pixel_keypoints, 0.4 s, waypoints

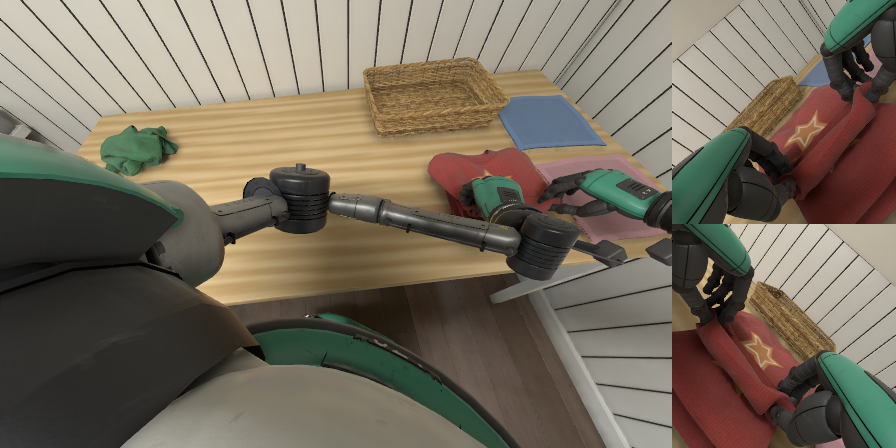R 462 -42 480, -6 19 98, -42 -90 15, 2, tips 17 42 123, 23 60 126, 4 59 126, -13 53 122, -28 53 109. L 308 -33 480, 9 18 98, -25 96 -15, 0, tips 17 -46 121, 22 -62 126, 4 -61 125, -13 -54 122, -27 -56 109. Base. Head 26 54. Camera 493, -5 -50 -87

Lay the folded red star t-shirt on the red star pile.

R791460493718491495713481493t502529485i498480492m501487494r500498499l500500500 L685470493643502493646485496t502477487i498521491m501508496r500500500
